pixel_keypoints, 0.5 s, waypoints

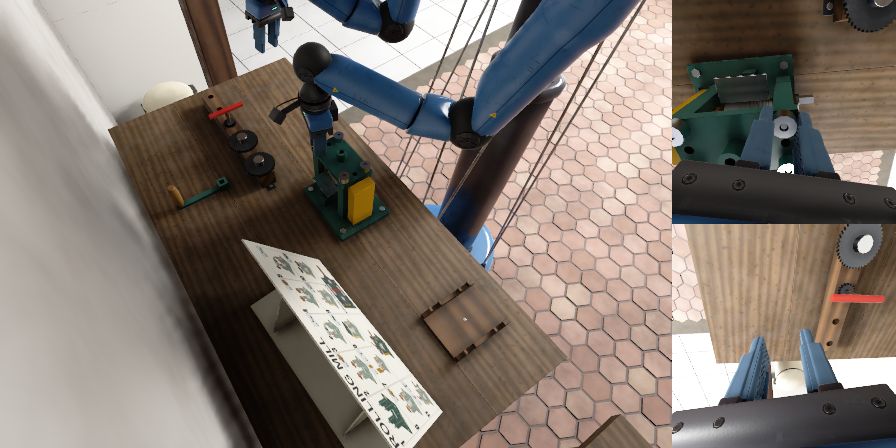R -181 -469 1049, -15 51 84, -67 57 -47, 34. L -42 -185 952, 1 53 85, -30 -81 50, 24. Base. Camera 880, -1 -53 -85

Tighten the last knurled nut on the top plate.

R431162500 L479324499478369504485396495
